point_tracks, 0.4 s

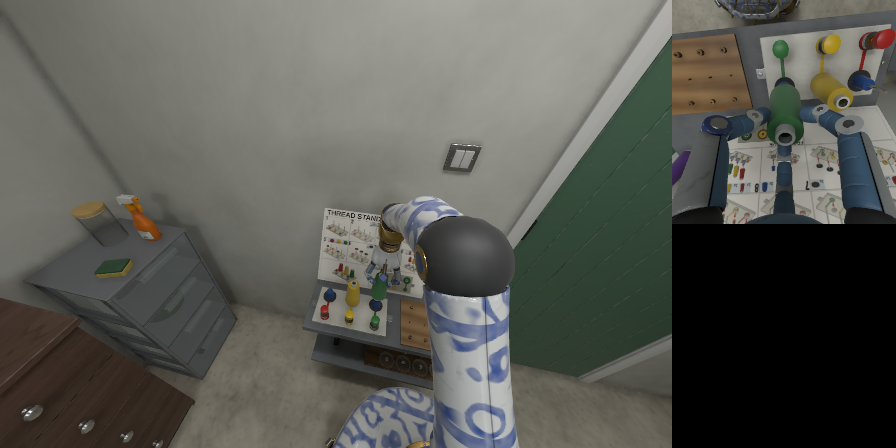R 150 178 730, -1 78 63, -68 -47 57, 36, tips 0 -25 147, 24 14 147, -22 13 146. Base. Camera 785, 0 -76 -65
0: (386.6, 252.1, 0.655)
1: (388.1, 283.1, 0.714)
2: (374.3, 272.6, 0.746)
3: (0.000, -0.025, 0.147)
4: (0.024, 0.014, 0.147)
5: (-0.022, 0.013, 0.146)
base: (0.000, 0.000, 0.000)

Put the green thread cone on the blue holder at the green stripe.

0: (384.2, 263.7, 0.690)
1: (384.1, 291.2, 0.753)
2: (374.4, 283.5, 0.776)
3: (0.000, -0.014, 0.143)
4: (0.010, 0.005, 0.141)
5: (-0.011, 0.006, 0.141)
